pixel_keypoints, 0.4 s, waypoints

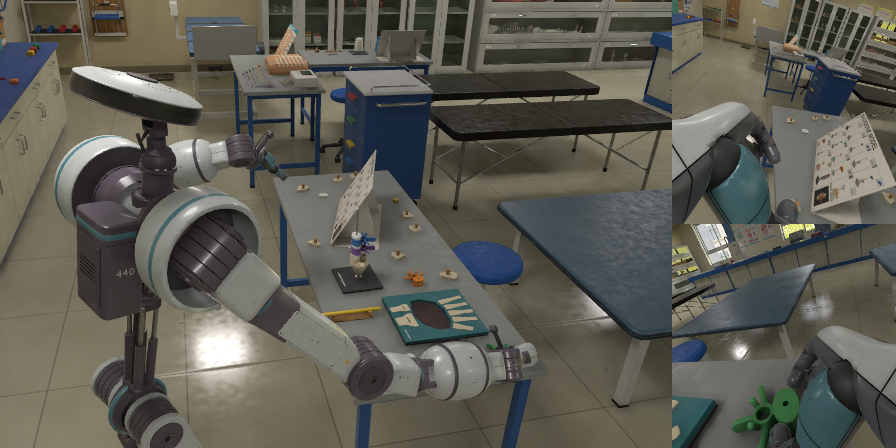R 516 400 1860, -20 26 94, 97 -8 23, 31, tips 24 23 135, 24 94 137, 9 54 93. L -184 -173 2074, 63 51 59, 40 43 -81, 31, tips 24 -23 135, 24 -94 137, 9 -54 93. Base. Camera 1210, 3 -89 -46

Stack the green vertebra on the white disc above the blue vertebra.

R687692501658697500676693501t500500500i500499500m500500500 L420392500449428498442418502t501501500i500499499m500499499 B500500500
